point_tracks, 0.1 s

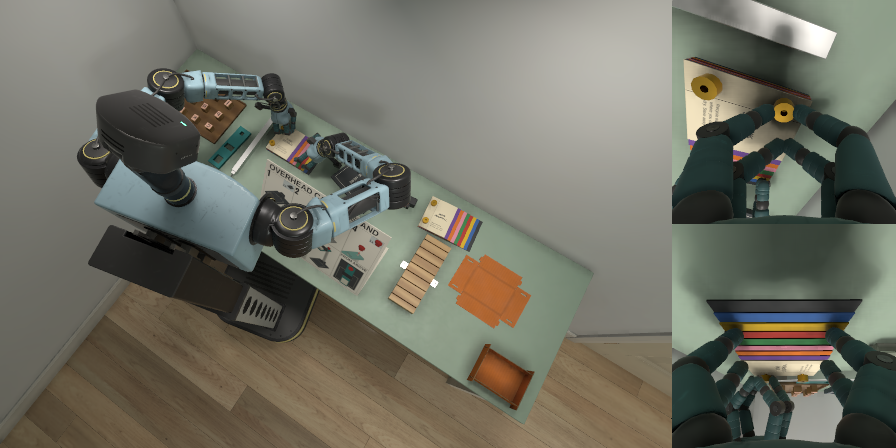R -101 -254 1359, -47 -6 88, -55 80 -24, 76, tips 18 -46 131, 19 47 131, -19 46 131, -19 -46 131. L -175 -349 1383, 10 32 94, 26 -92 28, 14, tips 19 15 130, 19 -15 130, -19 -5 127, -19 5 127. Base. Camera 2009, -2 -30 -95
0: (321.3, 147.9, 1.253)
1: (314.2, 141.8, 1.370)
2: (299.1, 162.2, 1.348)
3: (0.018, -0.046, 0.131)
4: (0.019, 0.047, 0.131)
5: (-0.019, 0.046, 0.131)
6: (-0.019, -0.046, 0.131)
10: (279.1, 107.2, 1.269)
11: (288.2, 123.1, 1.387)
12: (285.5, 131.1, 1.378)
13: (0.019, 0.015, 0.130)
14: (0.019, -0.015, 0.130)
15: (-0.019, -0.005, 0.127)
16: (-0.019, 0.005, 0.127)
base: (0.000, 0.000, 0.000)

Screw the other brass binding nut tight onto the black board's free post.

0: (321.4, 148.9, 1.259)
1: (314.0, 143.0, 1.376)
2: (299.3, 162.9, 1.353)
3: (0.019, -0.047, 0.131)
4: (0.019, 0.044, 0.132)
5: (-0.019, 0.047, 0.131)
6: (-0.019, -0.046, 0.132)
10: (278.4, 108.3, 1.269)
11: (287.5, 127.9, 1.382)
12: (283.0, 130.9, 1.379)
13: (0.019, -0.001, 0.124)
14: (0.019, 0.009, 0.118)
15: (-0.019, 0.008, 0.119)
16: (-0.019, -0.008, 0.120)
